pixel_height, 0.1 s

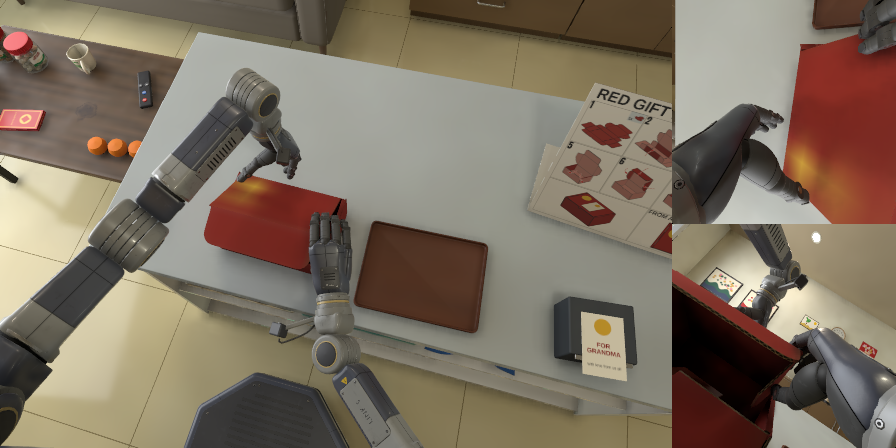R -65 822 336, -5 50 86, -4 -86 50, 35, tips 14 26 125, 21 79 126, 4 71 126, -12 69 122, -28 71 109. L -181 826 467, -52 82 -24, -72 -57 -40, 96, tips 15 12 123, 21 -106 124, 4 -106 125, -12 -107 122, -28 -104 102. Base. Camera 952, -4 92 39, 100 4 0

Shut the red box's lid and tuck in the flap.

R320230130500500500498t502501500i500500500m500497499r500500500l500500500 L269182106500500500500t500501500i500500500m500501500r500500500l500500500 B500500500
